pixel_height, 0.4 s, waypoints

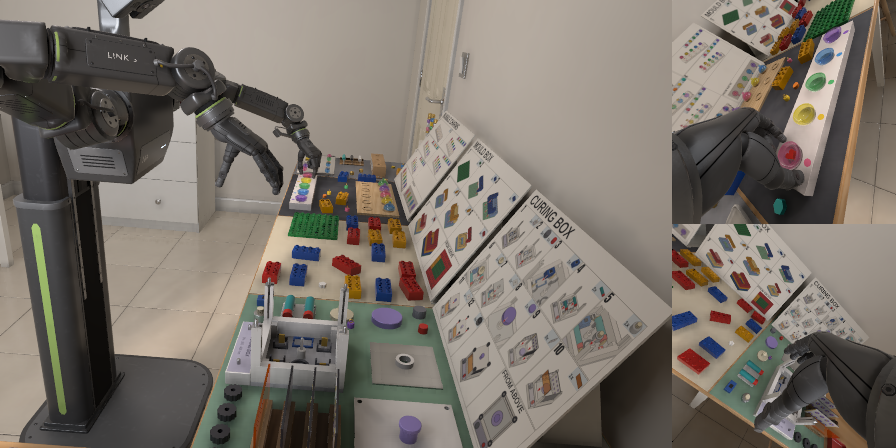R -132 270 849, 0 100 0, 100 0 -2, 81, tips 13 -10 103, 18 89 104, 3 90 105, -11 90 102, -24 88 86. L -60 483 1689, 0 100 0, -77 0 64, 28, tips 12 -11 105, 13 -67 105, 5 -37 62, -8 -34 56, -18 -32 50. Base. Camera 515, 3 36 93, 100 -8 0

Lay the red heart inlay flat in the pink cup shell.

R247183245500500500500 L307173030500500500478t500492500i500509500m500500499r500500499l500500500 B500500500
